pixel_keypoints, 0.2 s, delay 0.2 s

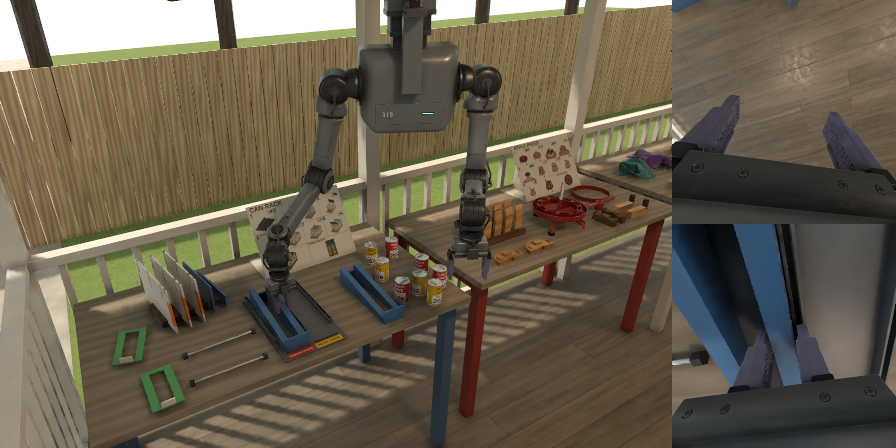R -186 291 1739, 4 89 45, 87 -25 43, 30. L 401 154 1522, 4 89 44, 100 -3 -3, 94. Base. Camera 1872, -4 -89 -44

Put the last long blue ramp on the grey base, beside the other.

R443565490434615485458603496 L632522500 B500500500
